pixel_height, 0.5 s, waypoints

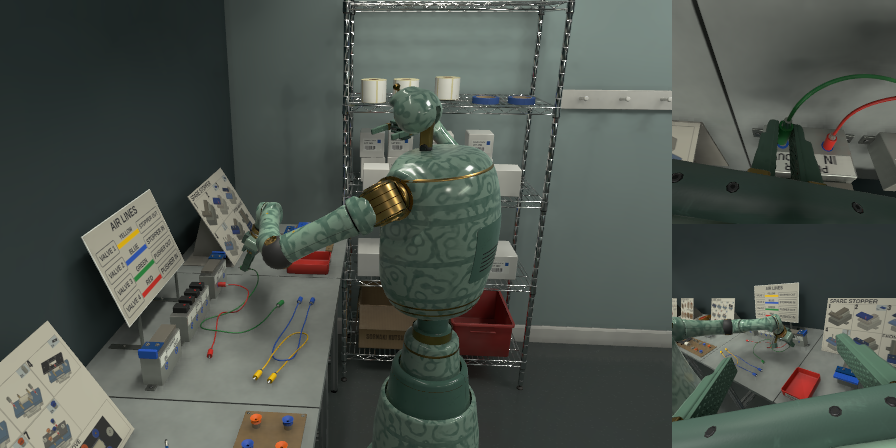R 176 377 2030, -83 17 -53, -54 -1 84, 110. L -301 761 1705, -42 90 7, -25 -5 -97, 14. Base. Camera 834, 0 34 94, 100 0 0

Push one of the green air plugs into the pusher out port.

R383133457 L239272043506480500487 B500500500
